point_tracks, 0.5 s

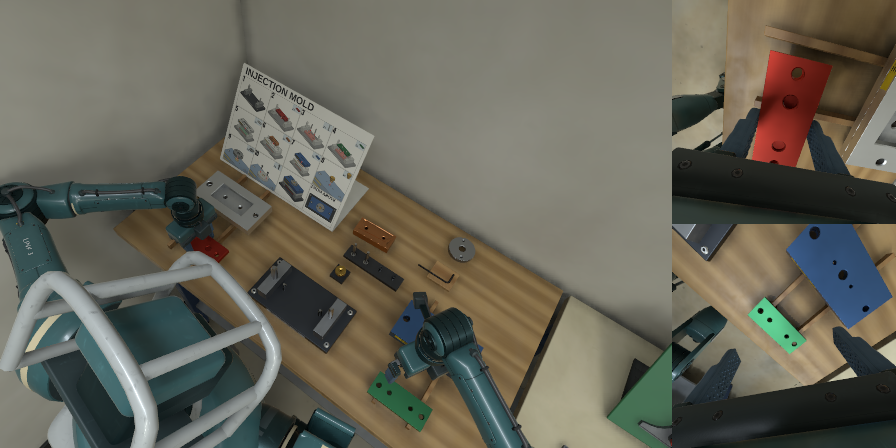R 159 275 846, -7 52 85, 91 -32 27, 110. L -342 46 1086, -7 52 85, 58 -67 46, 56. Base. Camera 1042, 7 -52 -85
0: (431.8, 346.5, 0.744)
1: (386.9, 377.1, 0.829)
2: (443.7, 350.0, 0.864)
10: (189.0, 215.7, 0.984)
11: (210.0, 231.3, 1.103)
12: (188.0, 252.0, 1.068)
base: (0.000, 0.000, 0.000)

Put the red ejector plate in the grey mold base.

0: (431.9, 346.6, 0.744)
1: (387.0, 377.2, 0.829)
2: (443.8, 350.1, 0.864)
10: (228.5, 223.4, 0.917)
11: (244.8, 240.3, 1.034)
12: (225.7, 259.9, 1.004)
